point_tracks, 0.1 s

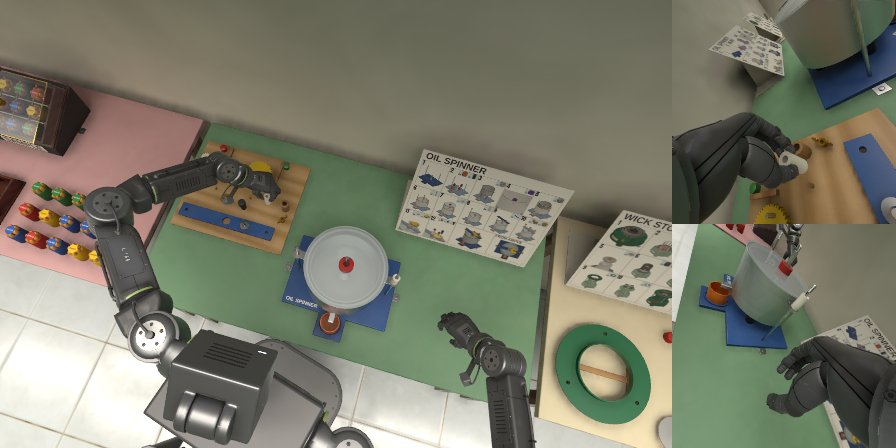R 288 284 1066, -4 36 93, -51 -81 29, 28, tips 13 19 104, 18 60 106, 3 60 105, -11 60 102, -23 62 92. L -208 -81 1255, -4 35 94, -100 5 -6, 12, tips 12 -26 104, 21 -49 105, 6 -52 105, -8 -33 51, -17 -33 47. Base. Camera 2055, 3 -36 -93
0: (461.9, 327.7, 0.954)
1: (452.4, 341.8, 1.059)
2: (441.4, 325.2, 1.073)
3: (0.013, 0.019, 0.104)
4: (0.018, 0.060, 0.106)
5: (0.003, 0.060, 0.105)
6: (-0.011, 0.060, 0.102)
7: (-0.023, 0.062, 0.092)
10: (261.2, 178.2, 1.142)
11: (260.9, 196.3, 1.254)
12: (271.5, 195.8, 1.256)
13: (0.012, -0.026, 0.104)
14: (0.021, -0.049, 0.105)
15: (0.006, -0.052, 0.105)
16: (-0.008, -0.033, 0.051)
17: (-0.017, -0.033, 0.047)
base: (0.000, 0.000, 0.000)

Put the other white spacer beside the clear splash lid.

0: (461.9, 327.7, 0.954)
1: (452.4, 341.9, 1.059)
2: (441.5, 325.2, 1.073)
6: (-0.011, 0.059, 0.102)
7: (-0.024, 0.063, 0.092)
10: (266.6, 185.0, 1.082)
11: (267.9, 203.5, 1.193)
12: (274.9, 203.2, 1.194)
13: (0.014, -0.039, 0.100)
14: (0.019, -0.041, 0.103)
15: (0.004, -0.046, 0.103)
16: (-0.008, -0.033, 0.050)
17: (-0.017, -0.033, 0.045)
